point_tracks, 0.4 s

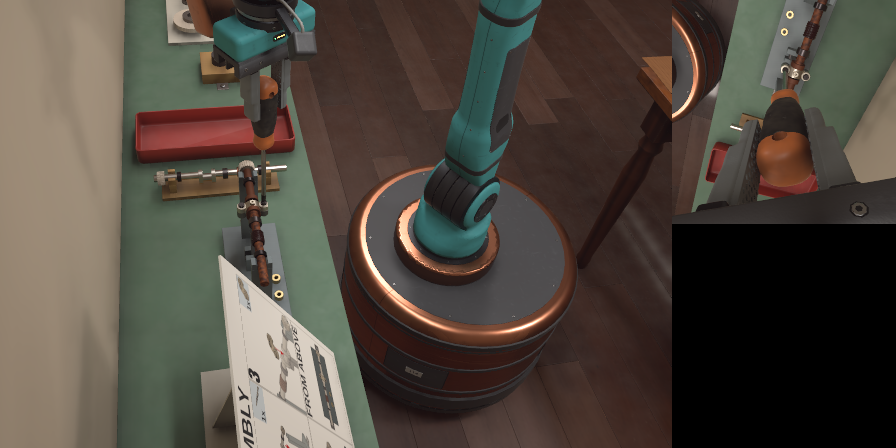R -87 -149 793, -8 65 75, -72 48 -49, 31. Camera 1684, 8 -65 -75
0: (264.3, 14.6, 0.702)
1: (280.5, 94.1, 0.805)
2: (248.1, 110.3, 0.780)

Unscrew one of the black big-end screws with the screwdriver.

0: (264.6, 14.8, 0.704)
1: (268.0, 97.3, 0.801)
2: (261.8, 106.9, 0.788)
